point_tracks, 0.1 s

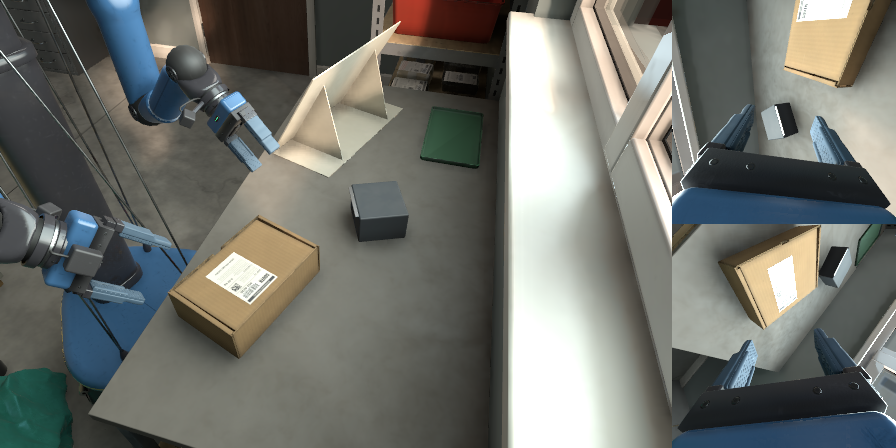R -281 68 657, 67 32 67, 44 -90 -1, 80. L -149 -138 889, 63 76 14, -53 29 80, 80. Base. Camera 738, 0 -71 -71
0: (58.3, 245.3, 0.576)
1: (131.7, 298.7, 0.657)
2: (161.0, 238.1, 0.656)
10: (221.0, 107.0, 0.872)
11: (251.6, 164.4, 0.929)
12: (271.0, 143.8, 0.849)
base: (0.000, 0.000, 0.000)

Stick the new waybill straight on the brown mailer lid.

0: (56.9, 245.3, 0.575)
1: (130.4, 298.9, 0.656)
2: (159.9, 238.3, 0.655)
10: (221.3, 106.2, 0.872)
11: (251.9, 163.6, 0.929)
12: (271.4, 143.3, 0.849)
